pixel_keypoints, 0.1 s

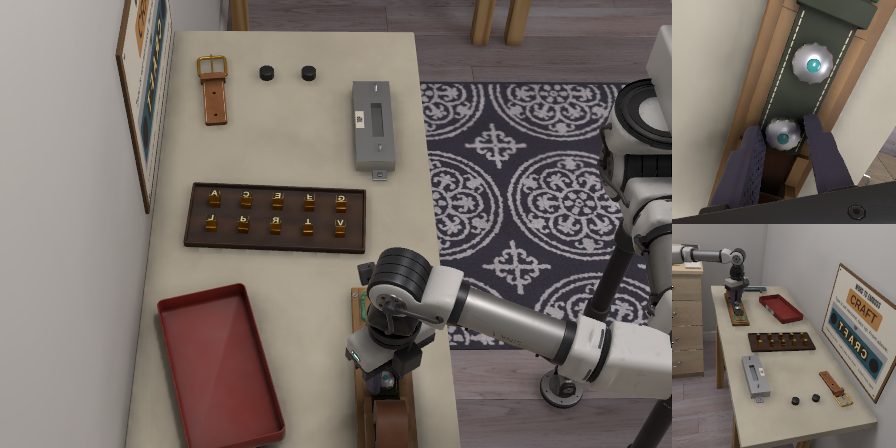R 68 208 1337, -3 62 78, 82 -43 38, 32. Camera 1990, 3 -63 -78

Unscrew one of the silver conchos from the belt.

R554656500529728506566725494
